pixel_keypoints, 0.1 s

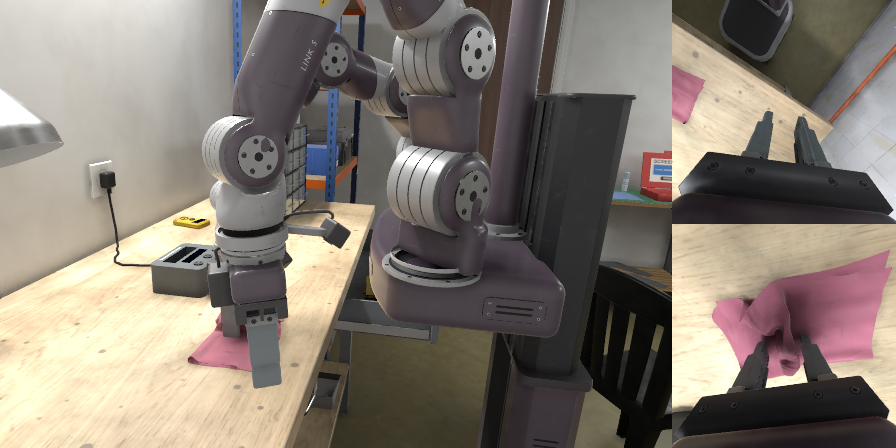R -175 174 817, -4 96 28, -15 27 -95, 46. L -76 148 492, 4 96 29, 23 27 -93, 32. Base. Camera 562, 4 -96 -27

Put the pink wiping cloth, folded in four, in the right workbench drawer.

R400556503407638503394664503 L419548500 B500500500
